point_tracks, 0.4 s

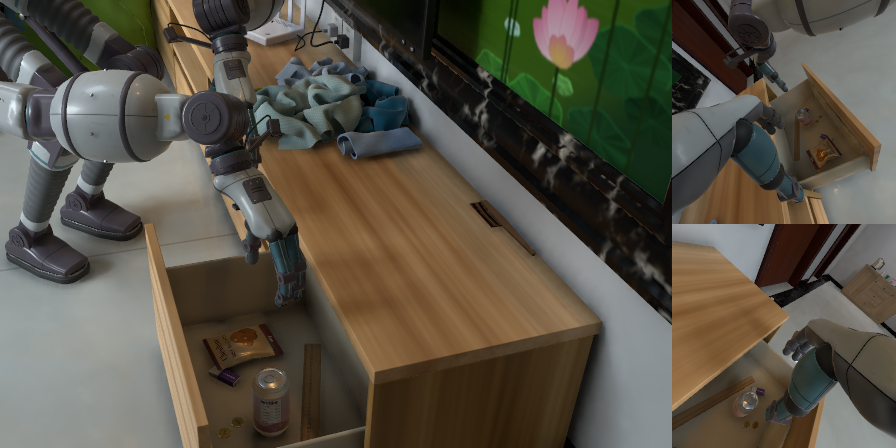R -101 76 1226, -2 85 53, 56 45 -69, 96, tips 21 -1 153, 30 116 155, 5 116 155. L -189 -144 1457, -3 84 54, -39 -51 77, 108, tips 21 6 153, 30 -122 155, 5 -123 155. Camera 1129, 3 -84 -54
0: (268.1, 205.5, 1.163)
1: (251.7, 253.9, 1.267)
2: (289.4, 290.6, 1.186)
3: (0.021, -0.001, 0.153)
4: (0.030, 0.116, 0.155)
5: (0.005, 0.116, 0.155)
10: (230.1, 84.9, 1.392)
11: (223.3, 130.9, 1.506)
12: (243.5, 161.0, 1.408)
13: (0.021, 0.006, 0.153)
14: (0.030, -0.122, 0.155)
15: (0.005, -0.123, 0.155)

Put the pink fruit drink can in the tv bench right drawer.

0: (268.4, 185.8, 1.144)
1: (251.3, 236.2, 1.248)
2: (289.6, 272.7, 1.168)
4: (0.030, 0.115, 0.155)
10: (230.2, 84.8, 1.392)
11: (223.3, 130.8, 1.506)
12: (243.6, 161.0, 1.407)
15: (0.005, -0.122, 0.155)
